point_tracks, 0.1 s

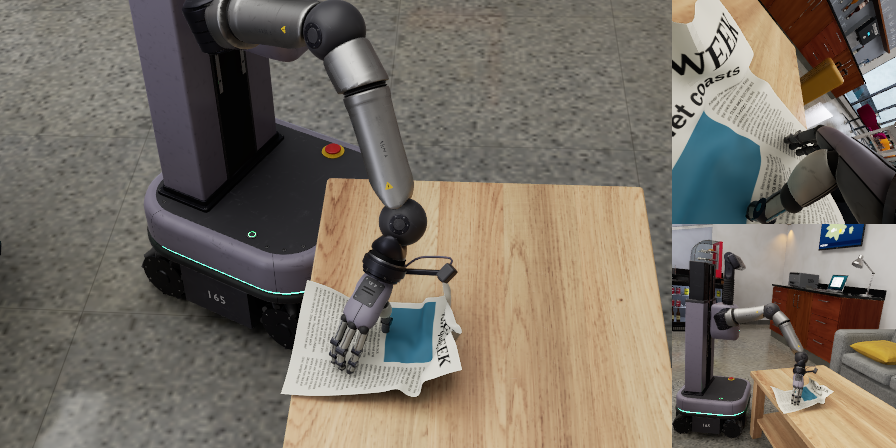R 47 183 1678, -1 73 68, -60 54 -59, 81, tips 13 -7 103, 18 89 104, 3 91 105, -11 90 102. Camera 1699, -5 -74 -67
0: (368.9, 289.8, 1.596)
1: (385.9, 325.0, 1.708)
2: (346.7, 365.8, 1.649)
3: (0.013, -0.007, 0.103)
4: (0.018, 0.089, 0.104)
5: (0.003, 0.091, 0.105)
6: (-0.011, 0.090, 0.102)

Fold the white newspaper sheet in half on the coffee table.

0: (379.7, 286.2, 1.606)
1: (389.3, 319.8, 1.721)
2: (362.3, 364.9, 1.653)
3: (0.013, -0.006, 0.103)
5: (0.004, 0.087, 0.106)
